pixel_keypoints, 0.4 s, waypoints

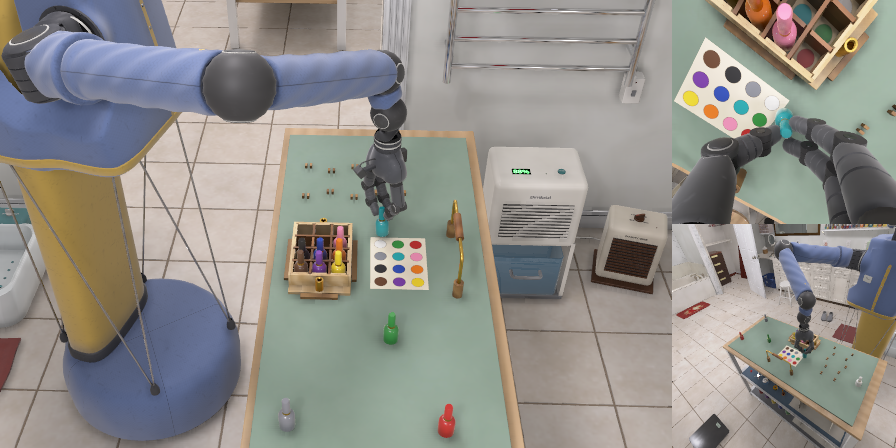R 113 -34 1899, 1 75 66, -52 -56 65, 3, tips 0 -13 176, 15 16 178, -15 9 175. Base. Camera 1309, 0 -75 -66

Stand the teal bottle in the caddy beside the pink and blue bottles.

R533387467534455470530449468t500506497i500491497m500500500 B500500500
